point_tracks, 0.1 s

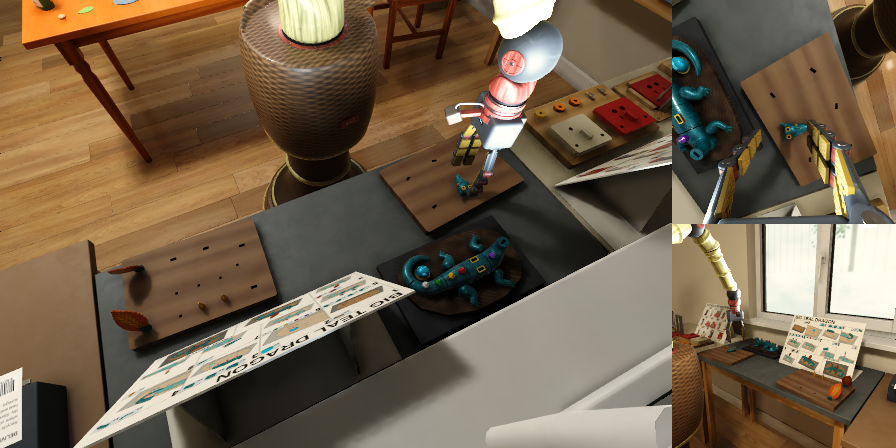R 283 -107 744, 1 51 86, -7 -86 51, 73. Camera 694, -2 -51 -86
0: (488.4, 131.2, 0.641)
1: (473.9, 190.5, 0.720)
2: (462.2, 156.2, 0.768)

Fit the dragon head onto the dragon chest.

0: (487.4, 130.7, 0.675)
1: (475.7, 187.1, 0.755)
2: (460.5, 154.9, 0.802)
